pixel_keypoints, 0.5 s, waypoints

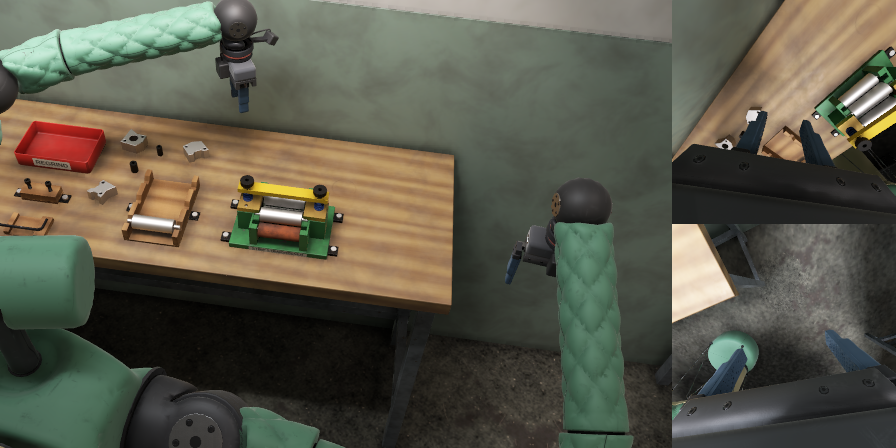R 370 107 1247, -6 65 76, 97 23 -12, 110. L -216 -280 1569, -6 65 76, 39 72 -58, 46. Base. Camera 1228, 6 -65 -76

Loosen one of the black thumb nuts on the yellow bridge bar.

R725525501669575501741601500 L401276455391353458415334456 B500500500
